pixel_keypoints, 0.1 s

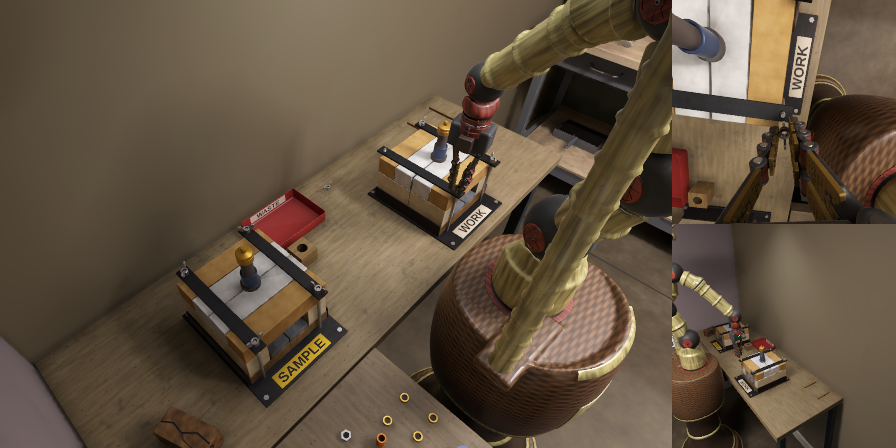R 301 -100 1141, -1 68 73, 83 41 -37, 13. Base. Camera 981, 0 -67 -74

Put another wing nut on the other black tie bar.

R632380501616436500625441503 B500500500
